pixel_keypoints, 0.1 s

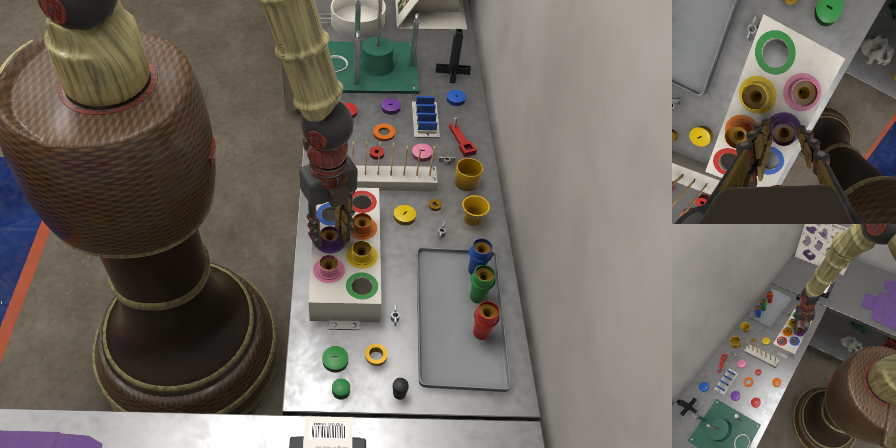R -12 16 1268, 0 63 78, -90 35 -27, 42. Camera 1093, 0 -62 -78

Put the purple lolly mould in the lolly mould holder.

R492449500509502501476521499
